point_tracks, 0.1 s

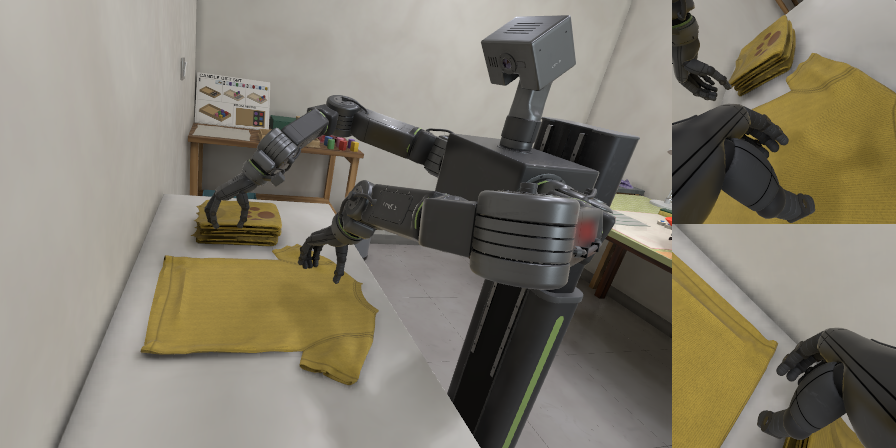R -242 -2 914, -15 92 37, -95 -2 -32, 40, tips 13 15 104, 17 66 105, 4 69 105, -10 69 102, -23 70 92. L -21 93 809, -15 92 37, 67 37 -65, 55, tips 13 -7 105, 18 -75 105, 4 -76 105, -10 -75 102, -23 -76 91. Base. Camera 472, 15 -92 -37
0: (230.5, 171.1, 0.869)
1: (241.2, 222.6, 0.923)
2: (213.8, 221.9, 0.904)
3: (0.013, 0.015, 0.104)
4: (0.017, 0.066, 0.105)
5: (0.004, 0.069, 0.105)
6: (-0.010, 0.069, 0.102)
7: (-0.023, 0.070, 0.092)
10: (333.3, 213.8, 0.764)
11: (337.1, 277.9, 0.784)
12: (312.5, 261.2, 0.833)
13: (0.013, -0.007, 0.105)
14: (0.018, -0.075, 0.105)
15: (0.004, -0.076, 0.105)
16: (-0.010, -0.075, 0.102)
17: (-0.023, -0.076, 0.091)
base: (0.000, 0.000, 0.000)

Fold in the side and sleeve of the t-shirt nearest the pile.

0: (212.0, 175.1, 0.854)
1: (222.6, 227.5, 0.906)
2: (196.4, 226.3, 0.890)
4: (0.017, 0.065, 0.105)
5: (0.004, 0.066, 0.105)
6: (-0.010, 0.067, 0.102)
7: (-0.023, 0.068, 0.092)
10: (325.1, 204.9, 0.814)
11: (326.9, 264.8, 0.836)
12: (307.1, 250.8, 0.881)
13: (0.013, -0.011, 0.105)
14: (0.018, -0.070, 0.105)
15: (0.004, -0.071, 0.105)
16: (-0.010, -0.072, 0.102)
17: (-0.023, -0.073, 0.091)
